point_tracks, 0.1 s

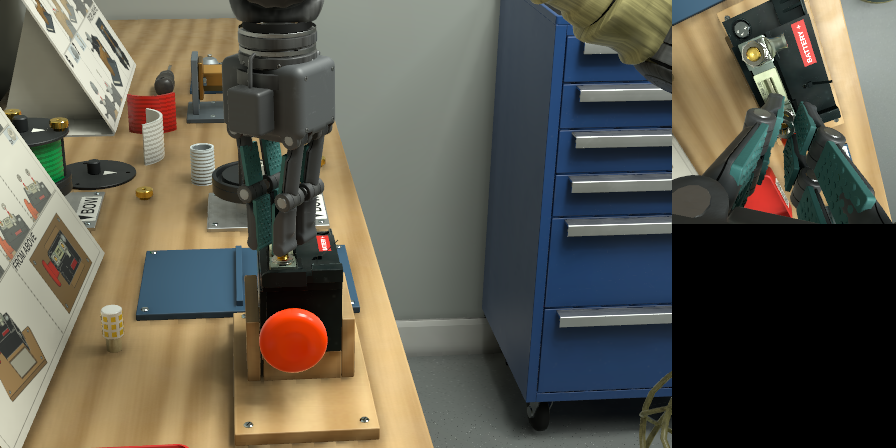R -46 1 963, 0 93 37, 84 20 -51, 13. Camera 525, 0 -93 -38
0: (277.8, 88.1, 0.918)
1: (265.9, 220.1, 0.971)
2: (296.5, 227.7, 0.955)

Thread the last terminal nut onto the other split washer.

0: (278.0, 95.0, 0.921)
1: (271.6, 227.7, 0.971)
2: (290.4, 232.5, 0.961)
